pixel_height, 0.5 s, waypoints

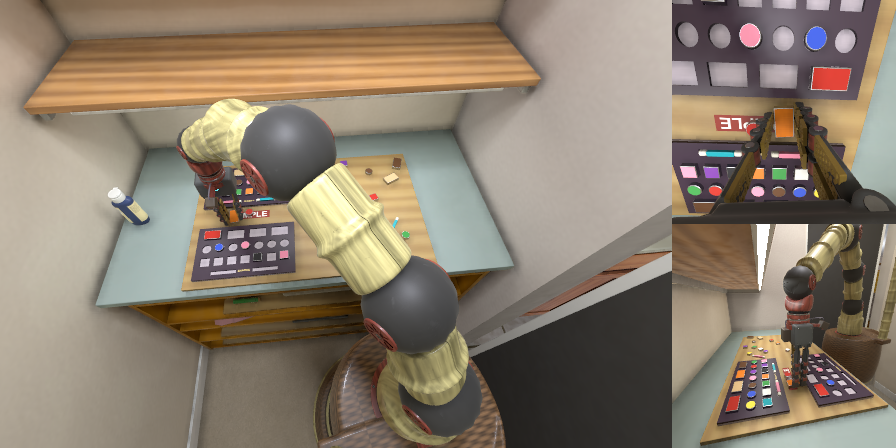R -309 736 509, -1 100 0, -98 -1 -18, 28. Camera 776, 0 84 54, 100 0 0

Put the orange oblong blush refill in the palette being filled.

R231212052501499500492
